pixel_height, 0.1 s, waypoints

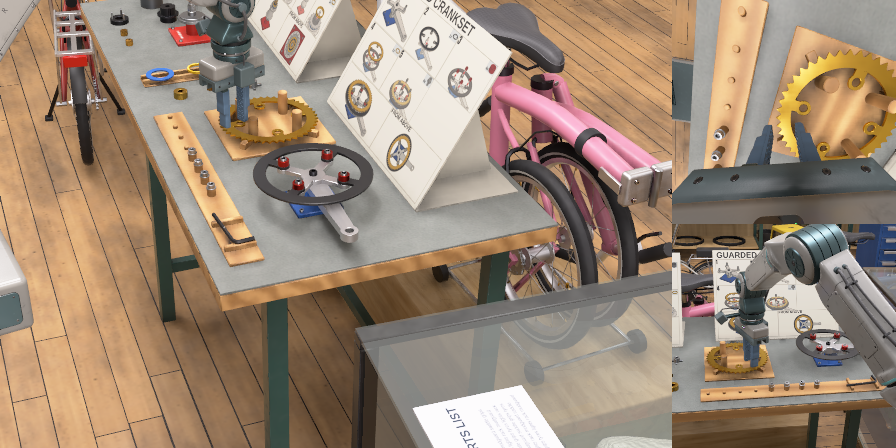R -172 932 1793, 0 100 0, 73 0 68, 29. Base. Camera 985, 1 54 84, 100 -1 0

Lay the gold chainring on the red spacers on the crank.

R233126033 B500500501
